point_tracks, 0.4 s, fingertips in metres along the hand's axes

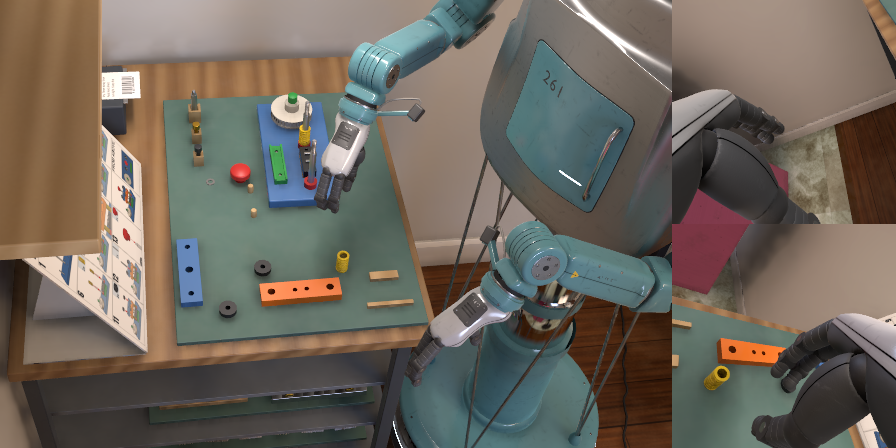R 5 -49 1610, -10 67 74, -50 61 -62, 38, tips 15 20 124, 24 74 125, 6 73 125. L 161 195 1414, -8 65 76, 83 -37 41, 96, tips 15 12 123, 21 -106 124, 4 -106 125. Base. Camera 2105, 8 -65 -76
0: (345.1, 141.5, 1.522)
1: (346.4, 183.6, 1.628)
2: (328.9, 204.0, 1.592)
3 thumb: (0.015, 0.020, 0.124)
4 index: (0.024, 0.074, 0.125)
5 middle: (0.006, 0.073, 0.125)
10: (458.2, 307.8, 1.323)
11: (474.2, 338.4, 1.437)
12: (412.4, 372.3, 1.390)
13 thumb: (0.015, 0.012, 0.123)
14 index: (0.021, -0.106, 0.124)
15 middle: (0.004, -0.106, 0.125)
base: (0.000, 0.000, 0.000)

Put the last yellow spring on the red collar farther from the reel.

0: (351.1, 189.6, 1.532)
1: (352.0, 228.4, 1.639)
2: (334.6, 249.9, 1.602)
3 thumb: (0.015, 0.019, 0.124)
10: (458.4, 308.1, 1.323)
11: (474.3, 338.6, 1.437)
12: (412.5, 372.5, 1.390)
